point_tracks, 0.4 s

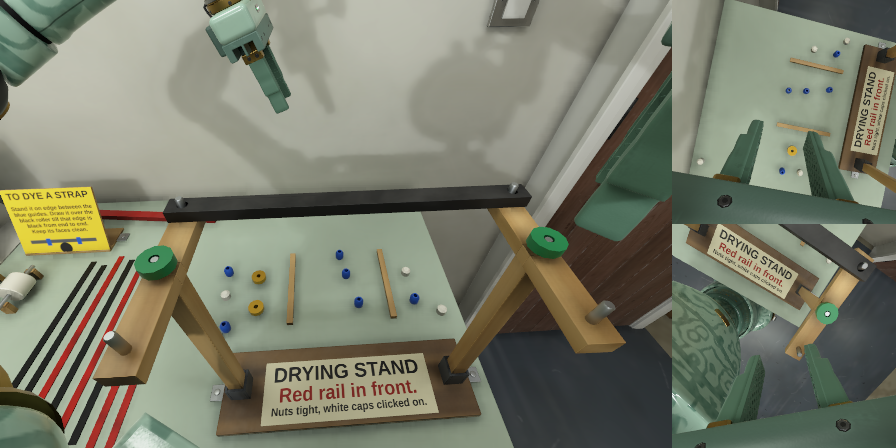R 151 -19 157, 1 71 70, 68 -52 52, 40. L -83 -191 445, 35 66 67, 5 70 -72, 40. Base. Head 24 45. Camera 1337, 0 -71 -70
0: (943.5, -200.2, 0.073)
1: (608.7, 215.6, 0.142)
2: (629.0, 163.9, 0.173)
10: (233.3, 3.2, 0.365)
11: (277.9, 103.5, 0.424)
12: (281.0, 88.0, 0.467)
base: (0.000, 0.000, 0.000)
head: (0.421, 0.777)

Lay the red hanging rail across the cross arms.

0: (967.8, -213.8, 0.070)
1: (611.9, 219.2, 0.139)
2: (632.3, 165.6, 0.170)
10: (231.1, 1.7, 0.361)
11: (276.5, 103.1, 0.420)
12: (279.8, 87.3, 0.463)
base: (-0.078, -0.002, -0.004)
head: (0.418, 0.777)
